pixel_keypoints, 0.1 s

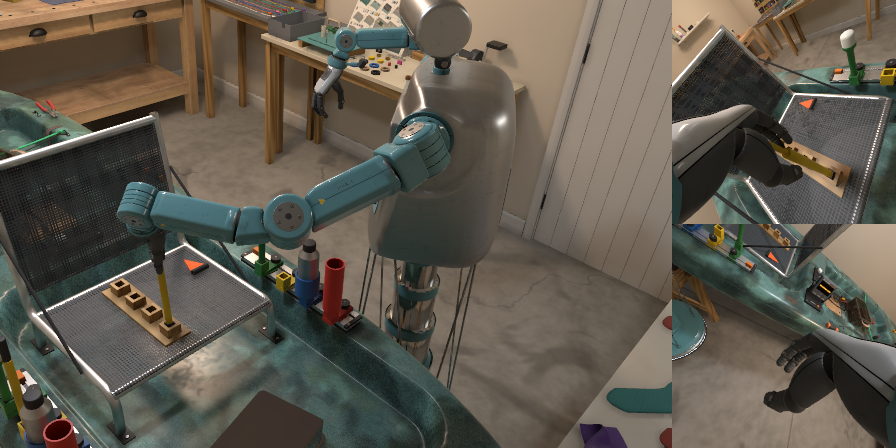R -12 -367 2020, 22 72 66, -86 45 -22, 43, tips 15 18 125, 24 76 126, 6 76 125. L -386 82 1369, 0 87 50, 30 47 -83, 34, tips 15 -22 125, 24 -71 125, 6 -71 125. Base. Camera 1066, 6 -83 -55

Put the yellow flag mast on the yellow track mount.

R487279500503323499488333501t500500500i500501500m500500500 L316488503325567505323550501t501500499i500499500m500500500 B500500500
